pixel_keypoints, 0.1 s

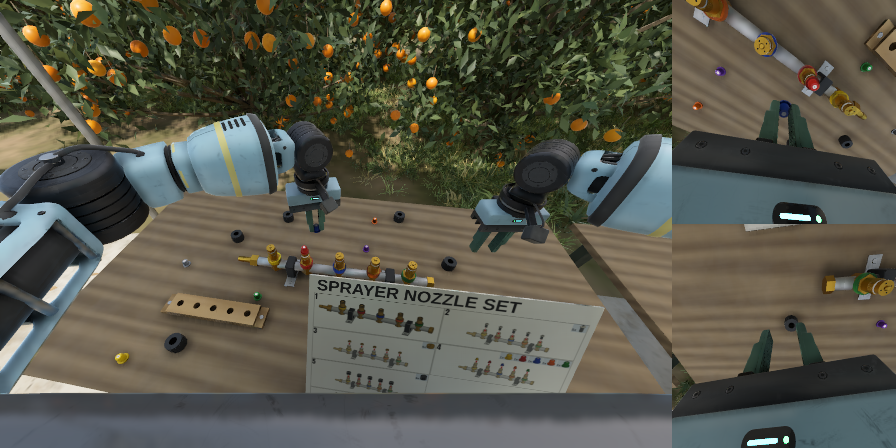R 341 50 514, 0 69 72, -100 0 0, 34. L -49 3 557, 0 69 73, -98 16 -15, 14. Base. Camera 572, 0 -69 -72

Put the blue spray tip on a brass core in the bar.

R676473500 L492452447489513457497512451 B500500500
